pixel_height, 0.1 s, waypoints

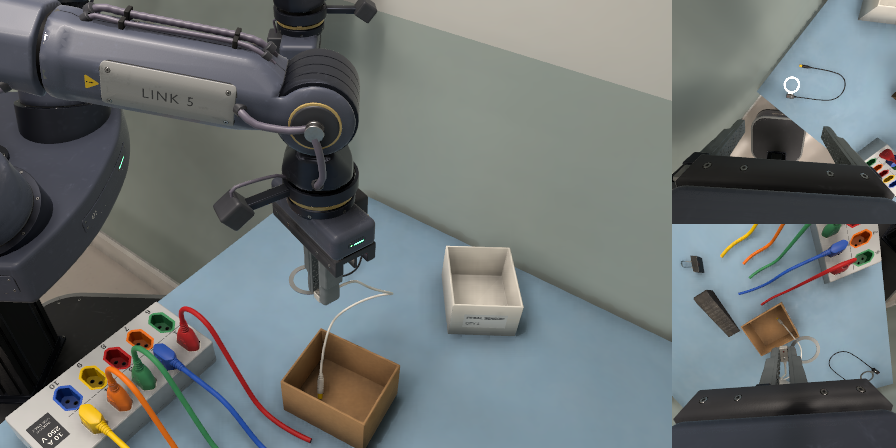R -17 490 441, 0 100 -1, -58 1 82, 11. L -50 481 787, 0 100 0, -4 0 -100, 110. Camera 670, 0 67 74, 100 1 0

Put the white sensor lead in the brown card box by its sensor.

R320300152500568499489 L304105188500500500500
